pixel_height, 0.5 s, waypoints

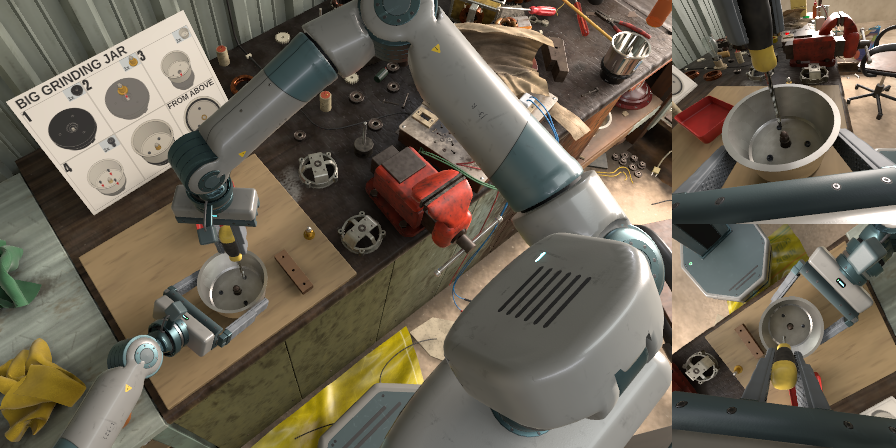R -191 872 431, 1 100 -1, -100 1 6, 29. L -202 1011 404, 52 50 69, 80 0 -60, 122. Base. Camera 1080, 0 88 48, 100 0 0

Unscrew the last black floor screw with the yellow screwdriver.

R232246201500523500471 L237286069500500500490 B500500500
